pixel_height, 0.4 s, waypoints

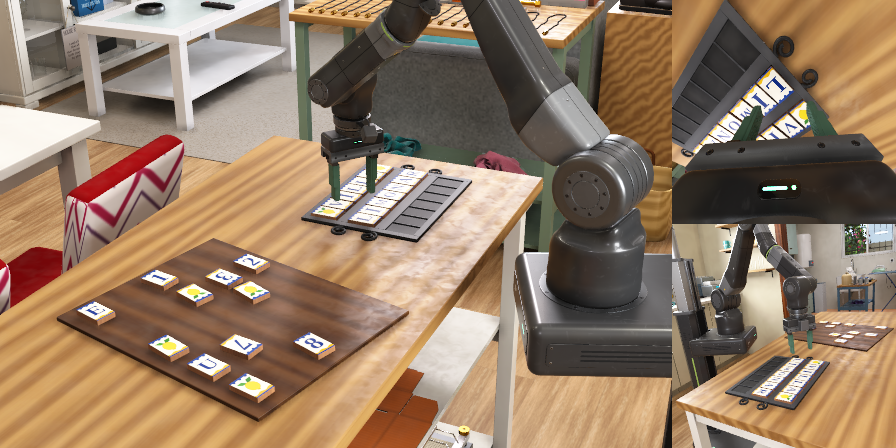R 15 766 1748, 0 100 1, -90 0 -43, 64. Camera 834, -1 43 90, 100 2 0

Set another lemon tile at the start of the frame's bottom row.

R313216067499449500500
